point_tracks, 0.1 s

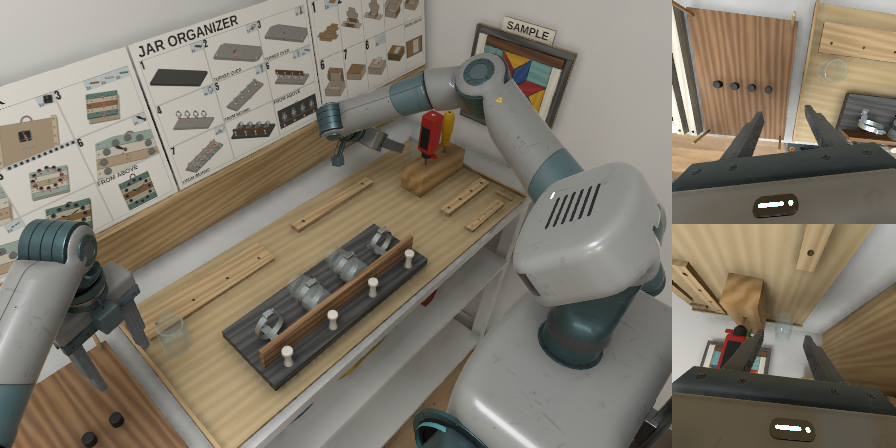R 139 -222 1343, 57 4 82, -71 -48 51, 74. L -346 219 796, 0 73 68, 51 -59 63, 77. Base. Camera 887, 0 -73 -68
0: (363.5, 132.2, 1.244)
1: (400.1, 147.7, 1.319)
2: (373.5, 134.1, 1.367)
10: (94.5, 314.4, 0.714)
11: (141.9, 337.6, 0.827)
12: (94.6, 383.7, 0.766)
base: (0.000, 0.000, 0.000)

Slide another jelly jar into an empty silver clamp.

0: (373.2, 125.9, 1.289)
1: (411.7, 139.0, 1.352)
2: (387.6, 125.0, 1.405)
10: (94.6, 314.2, 0.714)
11: (142.0, 337.4, 0.827)
12: (94.7, 383.5, 0.766)
